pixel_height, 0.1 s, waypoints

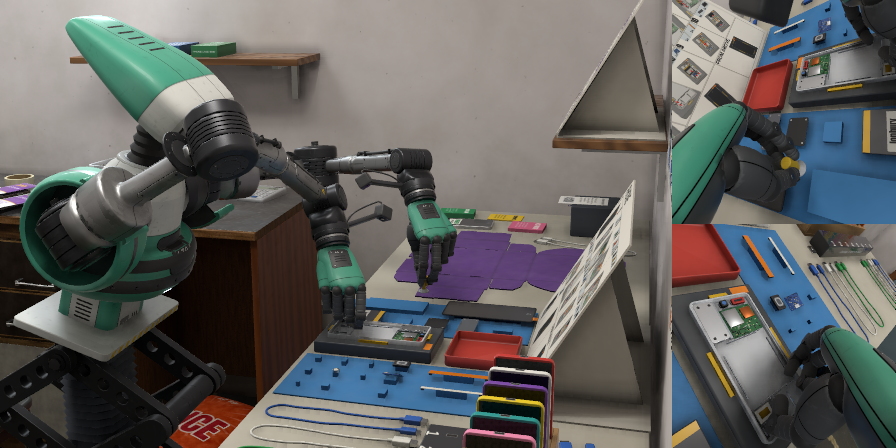R 18 583 1539, 3 100 3, 23 3 -97, 12, tips 17 28 107, 17 66 108, 6 44 74, -10 40 66, -21 39 60. L 151 540 1675, -1 100 0, -30 0 95, 5, tips 15 -36 125, 24 -55 126, 7 -56 125, -10 -42 57, -22 -41 51. Base. Camera 614, 0 25 97, 100 2 0

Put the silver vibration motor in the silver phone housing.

R352326030499495500501t500501501i500500500m500500500r500500500l500501499 L423275074501500500495t501490497i499506498m500505498r500500500l500500500 B501500500
